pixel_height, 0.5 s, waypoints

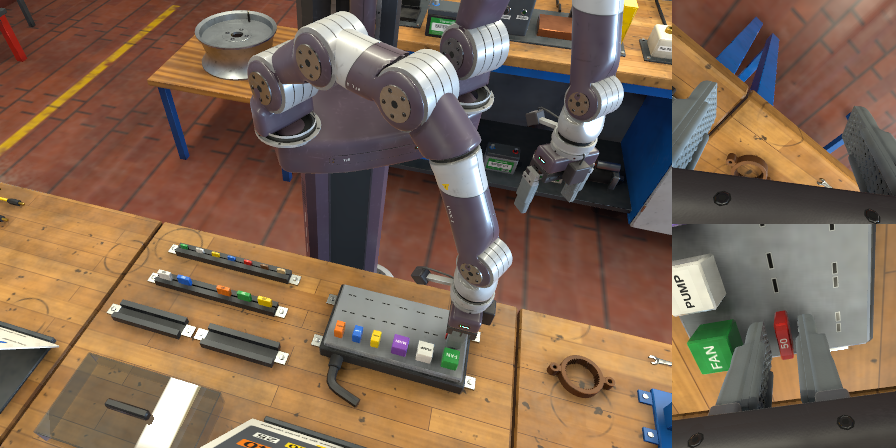R 224 789 434, 0 100 0, 29 1 96, 22. L 404 640 642, 0 100 0, 96 0 29, 94. Base. Camera 855, 0 74 67, 100 0 0

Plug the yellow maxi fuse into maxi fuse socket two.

R454331074500500500499 L545197216500500500500 B500500500
